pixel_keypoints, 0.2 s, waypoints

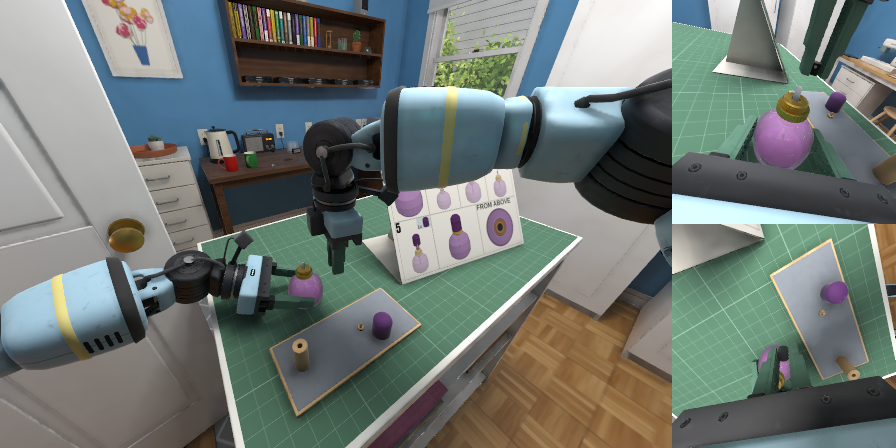R 0 72 413, 0 87 50, 32 47 -82, 14. L -61 129 457, 94 17 30, 19 49 -85, 70. Base. Camera 372, 0 -87 -50

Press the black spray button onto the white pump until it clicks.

R478455494479540482482550510 L407585501471617511468574493
